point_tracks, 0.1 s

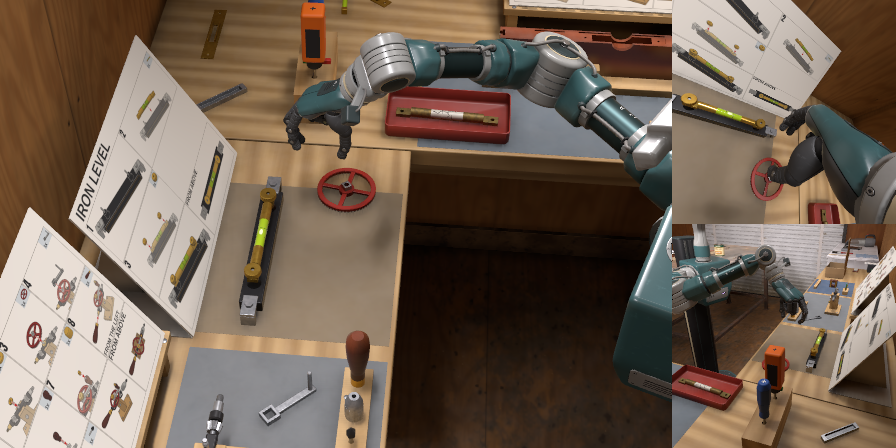R -26 -126 1815, 0 67 74, -93 -28 25, 60, tips 15 9 124, 24 84 126, 7 84 125, -10 40 65, -21 39 59. Base. Camera 1426, -1 -68 -74
0: (318.2, 89.0, 1.726)
1: (341.8, 151.6, 1.805)
2: (296.4, 138.5, 1.825)
3: (0.015, 0.009, 0.124)
4: (0.024, 0.084, 0.126)
5: (0.007, 0.084, 0.125)
6: (-0.010, 0.040, 0.065)
7: (-0.021, 0.039, 0.059)
base: (0.000, 0.000, 0.000)

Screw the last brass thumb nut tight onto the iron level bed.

0: (334.6, 79.2, 1.708)
1: (358.9, 141.7, 1.788)
2: (311.3, 131.8, 1.805)
3: (0.014, 0.009, 0.124)
6: (-0.010, 0.040, 0.066)
